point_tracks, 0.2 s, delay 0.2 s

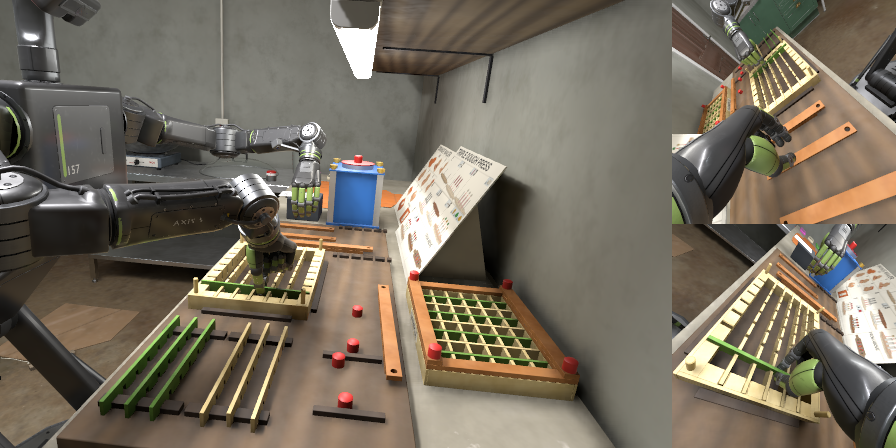R -137 117 772, -8 94 32, 18 -30 94, 0, tips 15 38 124, 17 54 126, 6 45 63, -10 43 56, -22 42 51. L -101 -36 1139, -7 96 28, 7 -27 96, 17, tips 15 -31 124, 21 -63 126, 5 -63 126, -13 -63 121, -27 -66 109. Base. Camera 1232, 7 -96 -28
0: (263.7, 225.1, 0.734)
1: (260.2, 287.8, 0.763)
2: (263.8, 283.1, 0.781)
3: (0.015, 0.038, 0.124)
4: (0.017, 0.054, 0.126)
5: (0.006, 0.045, 0.063)
6: (-0.010, 0.043, 0.056)
7: (-0.022, 0.042, 0.051)
10: (300.2, 166.7, 1.106)
11: (299.4, 208.3, 1.157)
12: (297.3, 211.5, 1.121)
13: (0.015, -0.031, 0.124)
14: (0.021, -0.063, 0.126)
15: (0.005, -0.063, 0.126)
16: (-0.013, -0.063, 0.121)
17: (-0.027, -0.066, 0.109)
base: (0.000, 0.000, 0.000)

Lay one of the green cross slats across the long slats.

0: (263.7, 222.8, 0.733)
1: (259.3, 286.7, 0.758)
2: (264.7, 279.9, 0.785)
3: (0.015, 0.028, 0.124)
4: (0.015, 0.065, 0.125)
5: (0.006, 0.045, 0.065)
6: (-0.010, 0.041, 0.060)
7: (-0.021, 0.040, 0.055)
15: (0.005, -0.063, 0.125)
17: (-0.027, -0.065, 0.109)
